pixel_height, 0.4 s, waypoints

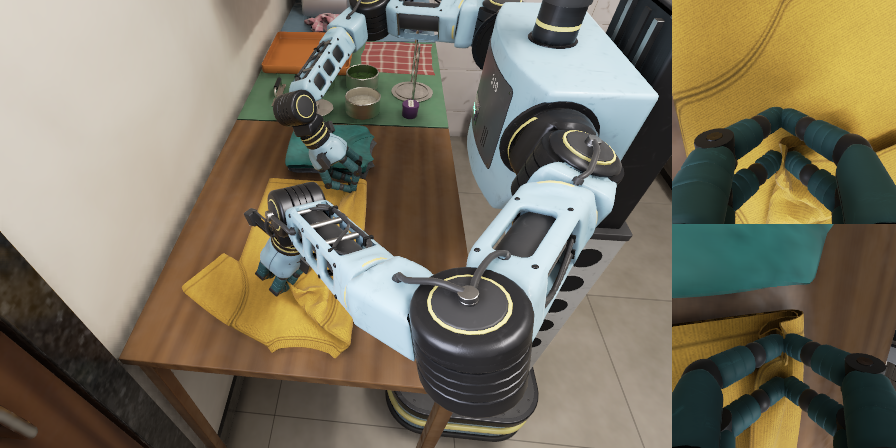R 24 621 724, 52 85 -5, 85 -53 -8, 0, tips 18 -6 127, 19 5 128, -19 5 127, -19 -5 127. L -112 605 446, -23 96 18, 61 0 79, 0, tips 18 3 131, 19 -6 133, -19 -8 130, -19 7 129. Base. Camera 658, -1 72 69, 100 2 0

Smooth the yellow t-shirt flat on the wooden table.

R349184031502500517500t500518489i500472479m500472480r500528480 L279279042499500498500t500473481i500542465m500536473r500465474 B500500500
